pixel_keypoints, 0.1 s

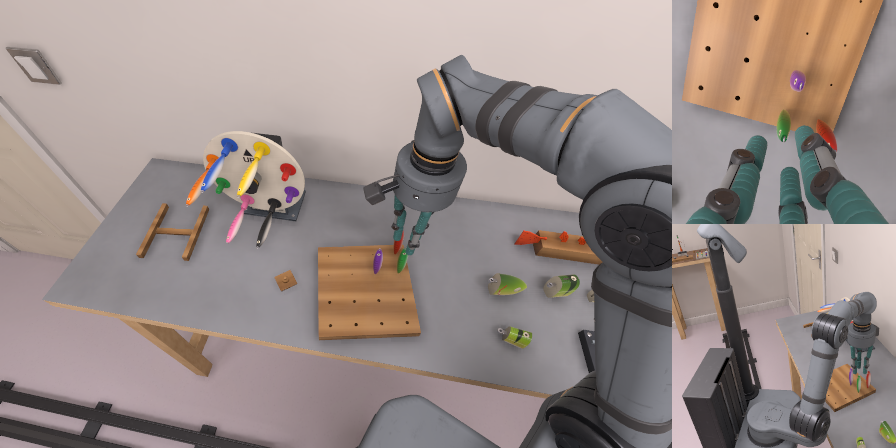R 140 29 630, 1 61 79, -87 -38 30, 29. Base. Camera 669, 0 -61 -79

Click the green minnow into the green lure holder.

R583461504582530505559515504 B500500500
